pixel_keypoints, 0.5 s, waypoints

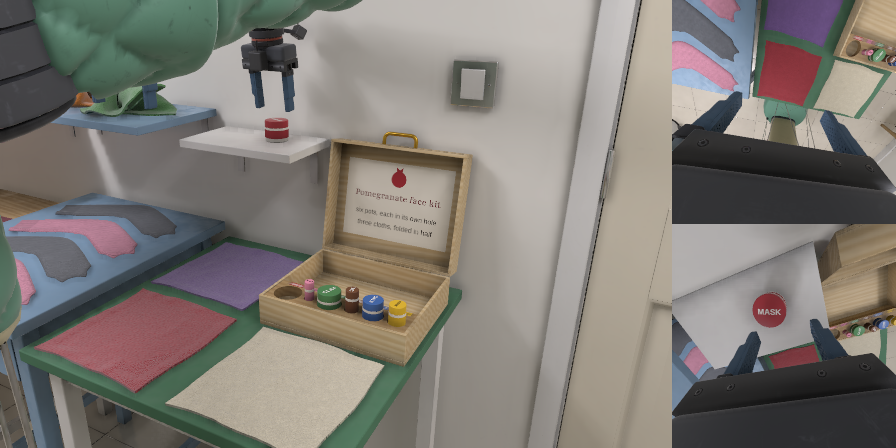R -130 -254 1195, 6 89 45, 83 20 -52, 70. L -358 -212 954, -1 93 37, 89 18 -43, 110. Base. Camera 1337, 1 -93 -37

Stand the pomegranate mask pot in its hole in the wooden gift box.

R433240527422321523457327531 L278199500317316500261307500 B500500500
